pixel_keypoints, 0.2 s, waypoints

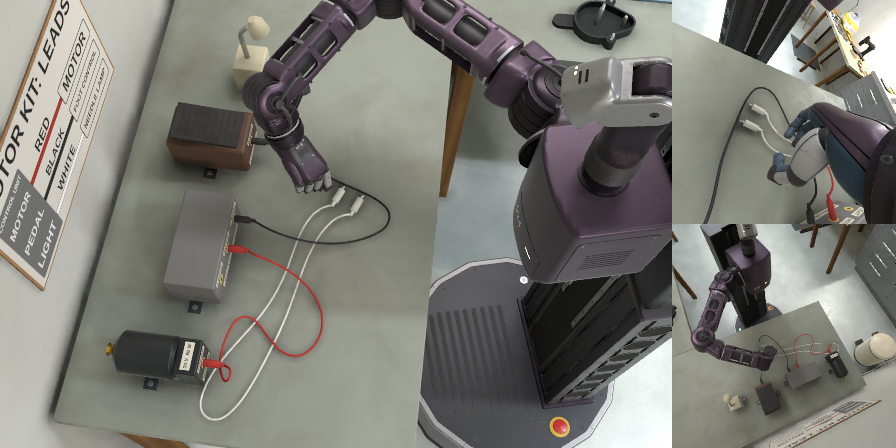R -49 -80 1328, -10 35 93, 71 68 -18, 14, tips 14 21 91, 14 58 91, 5 37 62, -8 34 55, -18 33 50. Base. Camera 2079, -3 -41 -91

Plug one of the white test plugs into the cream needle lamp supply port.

R484410504477439506494457505t500500500i500500500m500500500r500500500l500500500 B500500500
